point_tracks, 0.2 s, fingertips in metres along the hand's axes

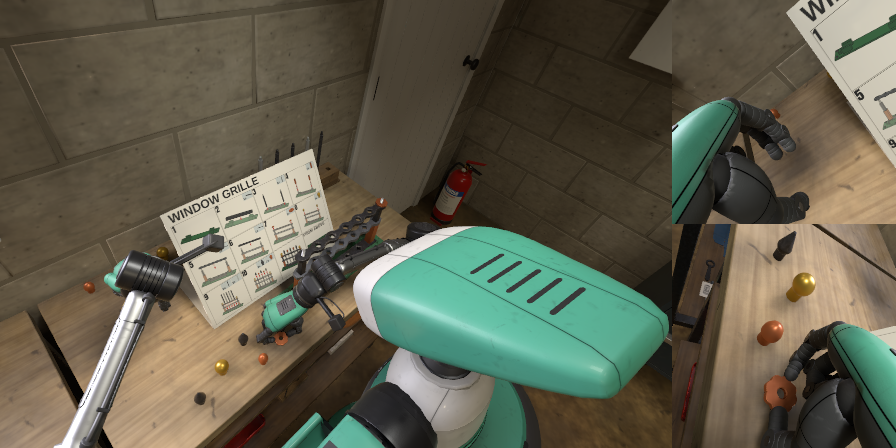R -132 271 842, -14 70 70, -91 19 -37, 16, tips 17 25 107, 18 66 108, 6 45 64, -10 42 56, -22 42 51. L -330 130 652, -14 67 73, 70 59 -41, 39, tips 15 -20 124, 24 -74 126, 7 -74 125, -10 -40 66, -21 -39 59. Base. Camera 815, 15 -69 -71
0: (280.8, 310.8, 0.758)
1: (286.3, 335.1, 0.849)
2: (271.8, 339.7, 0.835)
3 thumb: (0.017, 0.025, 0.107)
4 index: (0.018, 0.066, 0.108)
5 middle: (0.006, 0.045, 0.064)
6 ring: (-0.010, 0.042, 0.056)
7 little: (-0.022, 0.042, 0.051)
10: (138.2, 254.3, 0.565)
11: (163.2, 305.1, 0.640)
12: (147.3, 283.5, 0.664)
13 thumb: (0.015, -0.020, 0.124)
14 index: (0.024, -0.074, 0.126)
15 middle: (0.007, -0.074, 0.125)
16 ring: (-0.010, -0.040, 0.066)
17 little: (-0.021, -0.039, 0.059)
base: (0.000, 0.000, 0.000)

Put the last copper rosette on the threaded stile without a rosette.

0: (289.8, 308.6, 0.750)
1: (292.1, 334.2, 0.839)
2: (283.8, 336.5, 0.832)
3 thumb: (0.017, 0.036, 0.103)
4 index: (0.020, 0.054, 0.103)
6 ring: (-0.010, 0.043, 0.057)
7 little: (-0.022, 0.041, 0.052)
10: (138.2, 254.3, 0.565)
11: (163.3, 305.2, 0.640)
12: (147.3, 283.5, 0.664)
16 ring: (-0.010, -0.041, 0.065)
17 little: (-0.021, -0.038, 0.059)
